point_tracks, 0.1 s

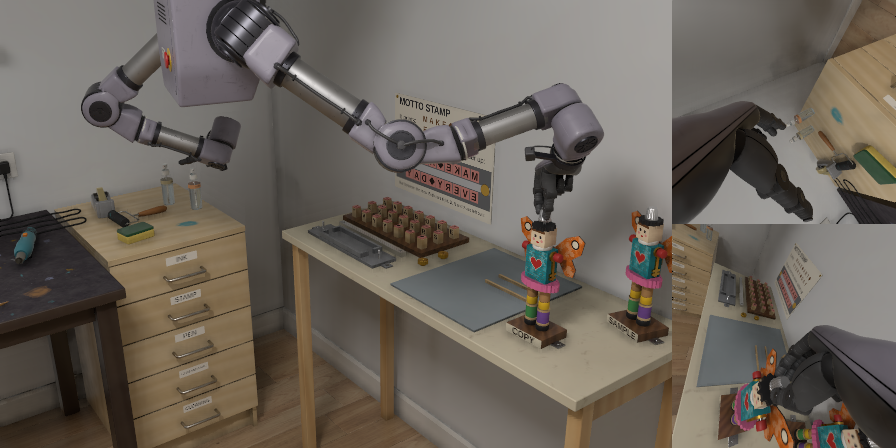R 421 -28 1555, 0 93 38, 1 -38 93, 16, tips 15 30 124, 22 60 125, 5 62 125, -12 43 56, -28 40 51. L -399 -179 2194, -83 29 47, -46 10 -88, 96, tips 15 12 123, 26 -105 124, 5 -106 125, -16 -106 122, -40 -102 103. Base. Camera 1643, -3 -93 -37
0: (549.6, 152.3, 1.510)
1: (545.4, 212.5, 1.539)
2: (541.0, 206.1, 1.572)
3: (0.015, 0.030, 0.124)
4: (0.022, 0.060, 0.125)
5: (0.005, 0.062, 0.125)
6: (-0.012, 0.043, 0.056)
7: (-0.028, 0.040, 0.051)
10: (227.5, 146.0, 2.138)
11: (182.3, 160.9, 2.143)
12: (207.6, 159.7, 2.245)
13: (0.015, 0.012, 0.123)
14: (0.026, -0.105, 0.124)
15: (0.005, -0.106, 0.125)
16: (-0.016, -0.106, 0.122)
17: (-0.040, -0.102, 0.103)
base: (0.000, 0.000, 0.000)

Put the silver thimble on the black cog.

0: (549.4, 155.6, 1.513)
1: (544.3, 214.3, 1.549)
2: (541.8, 210.6, 1.568)
3: (0.016, 0.038, 0.122)
4: (0.022, 0.055, 0.124)
5: (0.005, 0.059, 0.124)
10: (227.5, 146.1, 2.138)
11: (182.3, 161.0, 2.143)
12: (207.6, 159.8, 2.245)
